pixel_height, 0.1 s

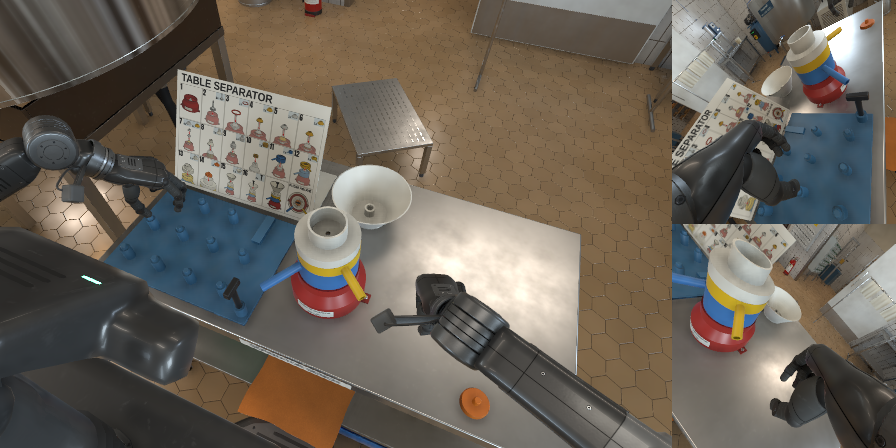R 156 647 292, 1 100 0, 4 0 100, 17, tips 15 24 124, 15 68 125, 6 44 74, -10 40 66, -21 39 60. L -349 615 510, 0 100 1, -92 0 -38, 42, tips 15 -18 125, 23 -75 126, 6 -75 125, -10 -40 66, -22 -39 59. Base. Camera 810, 1 79 61, 100 -1 0

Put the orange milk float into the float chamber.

R438338133499500500493t500506499i500494499m500500498r500501499l500500500 L161207195500500500500t500500499i500500500m500500500r500500500l501500499 B500500500
